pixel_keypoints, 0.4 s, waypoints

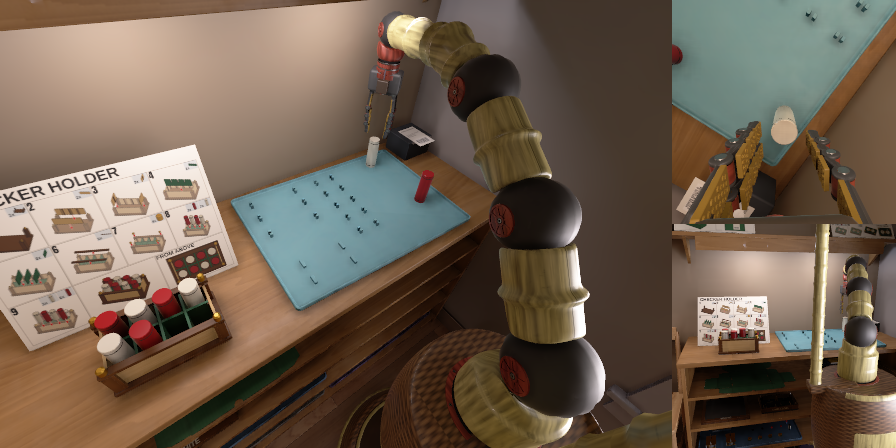R 133 -312 1017, -7 70 71, -94 -28 18, 50. Base. Camera 1458, 7 -69 -72

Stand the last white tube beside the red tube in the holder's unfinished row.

R546301505550359505529351505 B500500500
